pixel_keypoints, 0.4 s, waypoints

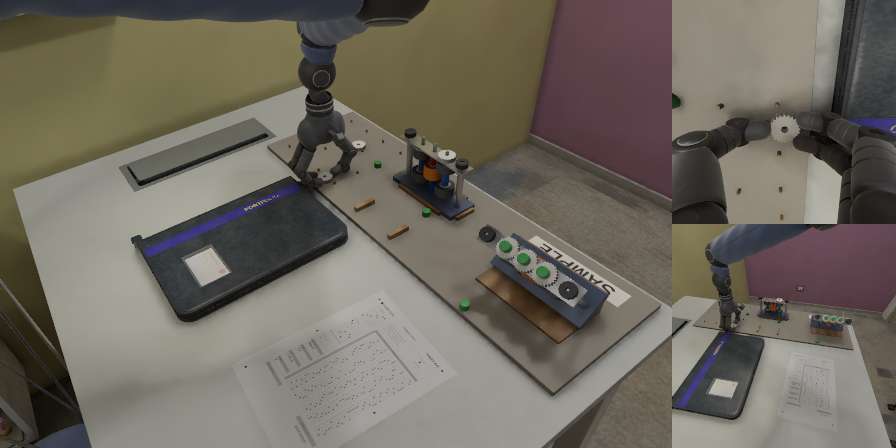R -26 -107 1193, 5 77 64, -87 35 -35, 27, tips 0 -27 158, 15 23 160, -15 22 160. Base. Camera 705, -7 -76 -65

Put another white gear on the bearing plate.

R487351483496416482485422487t500502499i500497499m500498499 B500500500
